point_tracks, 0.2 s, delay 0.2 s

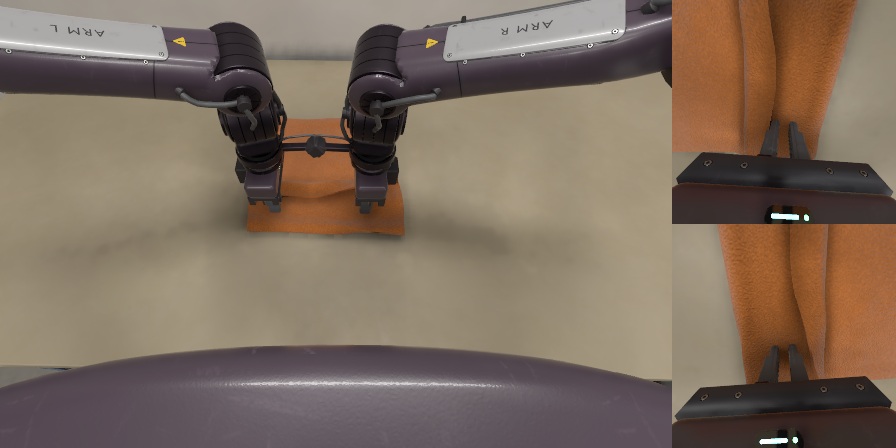R 55 -40 609, 0 49 87, 1 -87 49, 13. L -115 -42 610, 0 49 87, -1 87 -49, 13. Base. Head 0 60. Camera 730, 0 -49 -87
0: (369.8, 159.7, 0.505)
1: (364.3, 209.3, 0.601)
2: (363.7, 194.6, 0.617)
10: (261.9, 158.7, 0.506)
11: (273.4, 208.2, 0.602)
12: (275.2, 193.5, 0.618)
base: (0.000, 0.000, 0.000)
head: (0.000, 1.049)

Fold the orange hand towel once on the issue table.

0: (368.9, 146.5, 0.519)
1: (363.8, 196.9, 0.615)
2: (363.2, 182.9, 0.632)
10: (263.7, 146.1, 0.520)
11: (274.7, 196.4, 0.616)
12: (276.4, 182.4, 0.633)
head: (-0.002, 1.050)
